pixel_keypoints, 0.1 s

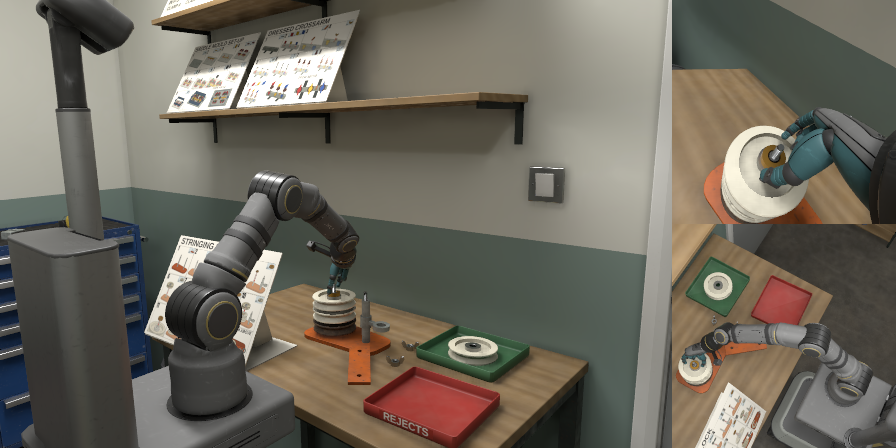R -4 174 1448, -29 90 33, 40 -20 89, 33, tips 13 8 104, 13 71 105, 5 37 62. Base. Camera 574, -2 -98 -18

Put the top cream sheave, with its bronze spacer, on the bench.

R510546502494609500502598505t500499500i500500500m500500501 B500500500
